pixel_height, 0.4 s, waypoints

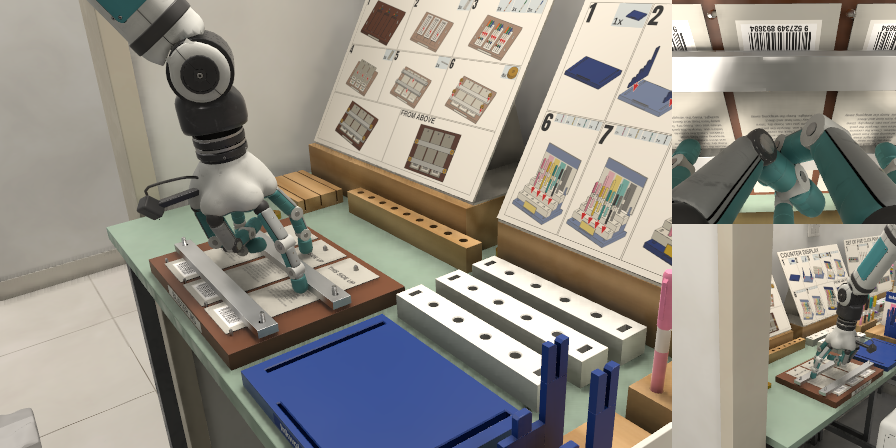R -139 356 734, 7 100 7, 39 -9 92, 115, tips 0 29 98, -17 5 112, 55 72 144, -45 62 150, -81 -27 148. Base. Camera 392, -3 39 92, 100 9 0

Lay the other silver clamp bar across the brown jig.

R250264036500500500494t500499502i499501497m496497502r502497501l498501498
